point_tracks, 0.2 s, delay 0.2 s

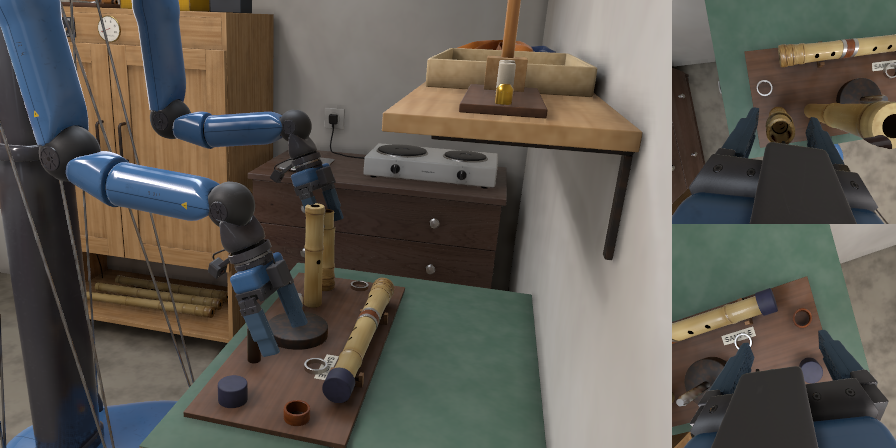R -85 177 991, 36 92 15, -37 29 -88, 94. L -20 -10 1395, 32 94 8, -54 25 -80, 69. Base. Camera 623, 4 -95 -32
0: (254.8, 264.5, 0.973)
1: (297.9, 316.9, 1.041)
2: (266.4, 348.2, 0.941)
10: (309.0, 168.7, 1.386)
11: (315.2, 223.5, 1.360)
12: (336.7, 213.9, 1.431)
base: (0.000, 0.000, 0.000)

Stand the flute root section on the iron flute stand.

0: (254.8, 264.5, 0.974)
1: (297.8, 317.0, 1.041)
2: (266.4, 348.1, 0.941)
10: (310.0, 168.0, 1.389)
11: (316.1, 222.7, 1.363)
12: (337.6, 213.1, 1.434)
